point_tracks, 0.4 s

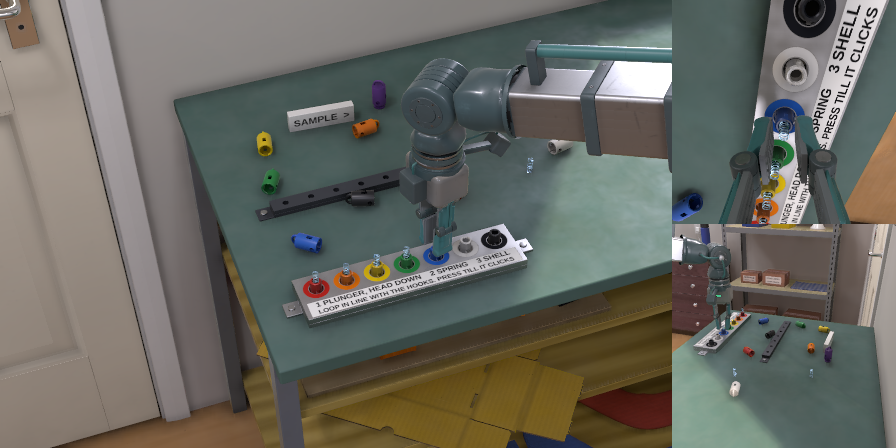R 132 18 1478, 5 74 67, 53 55 -65, 17. Base. Camera 1059, -5 -74 -67
0: (435.9, 166.4, 1.397)
1: (426.7, 229.2, 1.490)
2: (443.1, 244.7, 1.466)
base: (0.000, 0.000, 0.000)

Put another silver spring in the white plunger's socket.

0: (437.1, 151.1, 1.389)
1: (427.8, 215.2, 1.482)
2: (444.2, 230.6, 1.458)
